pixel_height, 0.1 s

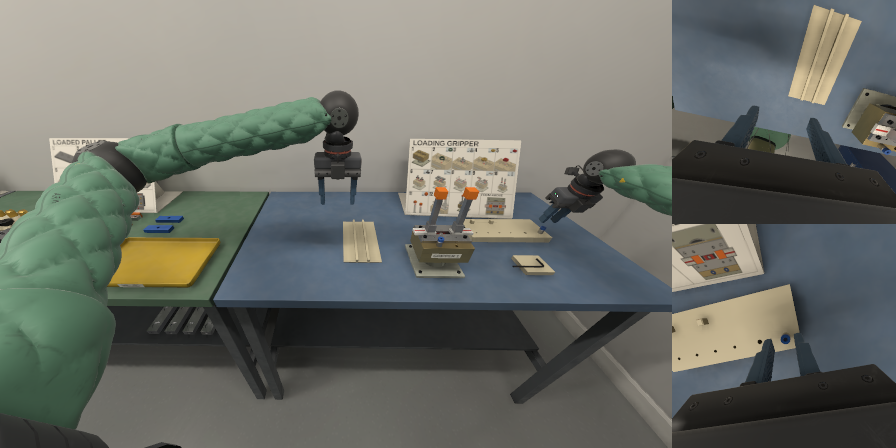R 713 425 620, 0 96 26, 100 0 -2, 29. L 3 297 529, 0 100 0, 100 0 0, 68. Base. Camera 509, 0 58 81, 100 0 0

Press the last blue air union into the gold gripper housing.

R548218081 L337198212500500500500 B500500500
